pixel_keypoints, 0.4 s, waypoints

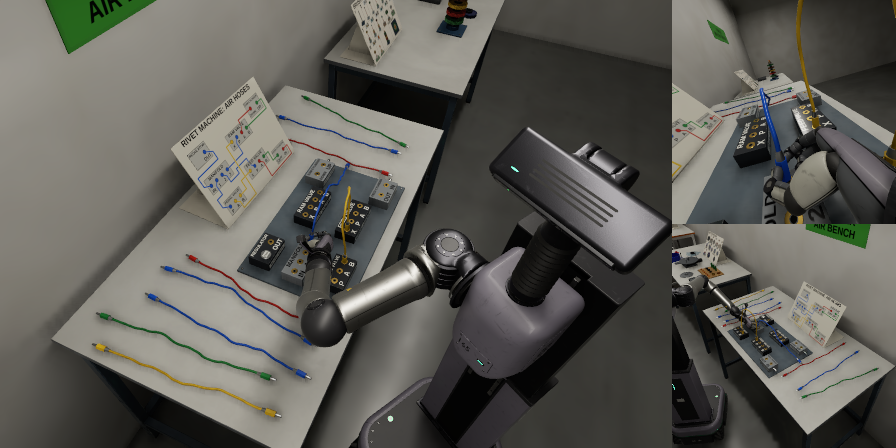R -77 38 1353, -60 -21 77, 77 -40 50, 2, tips 17 28 90, 15 47 91, 6 38 52, -8 36 47. Base. Camera 1118, 4 -65 -76

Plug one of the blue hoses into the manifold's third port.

R497529494471516496475513493t500523485i505479482m500500500r500500500 B500500500
